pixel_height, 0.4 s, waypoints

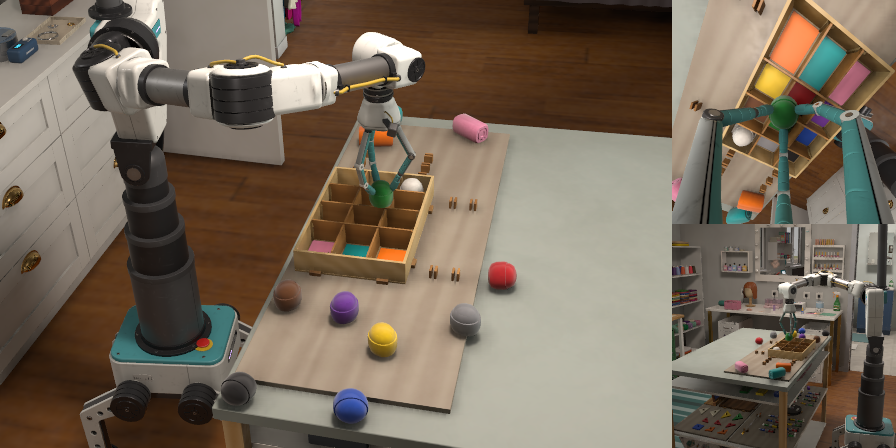R 48 1024 1656, 0 100 0, -97 0 22, 37, tips 0 -25 198, 21 13 198, -22 12 199. Base. Camera 1158, -2 56 83, 100 4 0

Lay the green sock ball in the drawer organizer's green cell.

R371173124500503500486t500508498i489495497m513493496 B500501500
